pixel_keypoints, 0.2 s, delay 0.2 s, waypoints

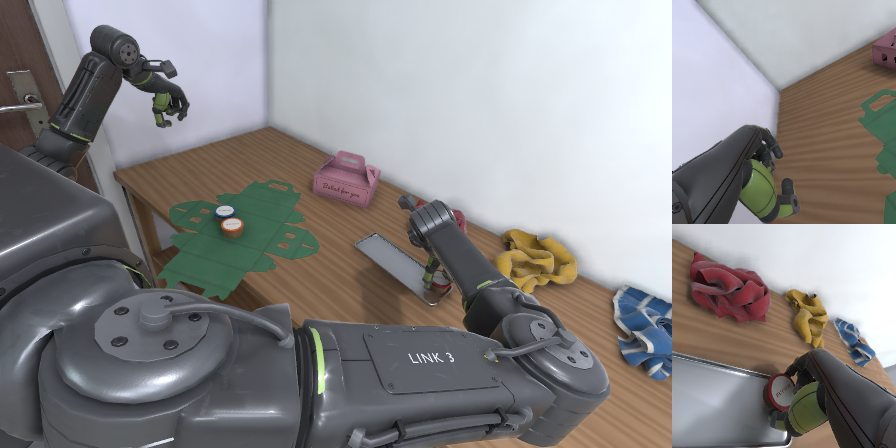R 229 127 730, -13 78 61, 91 -14 38, 28, tips 15 19 125, 15 81 126, 6 44 74, -10 40 66, -21 39 59. L -421 -260 854, -13 77 63, -27 58 -77, 18, tips 17 -24 106, 17 -70 108, 6 -44 75, -10 -40 66, -21 -39 59. Base. Camera 540, 12 -78 -61

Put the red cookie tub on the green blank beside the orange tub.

R620523501595586504606581497t501510497i501483498m500500496r500500496l500500497 L330278500333355497344346504t500500500i500500500m500500500r501500500l500500500 B500501500
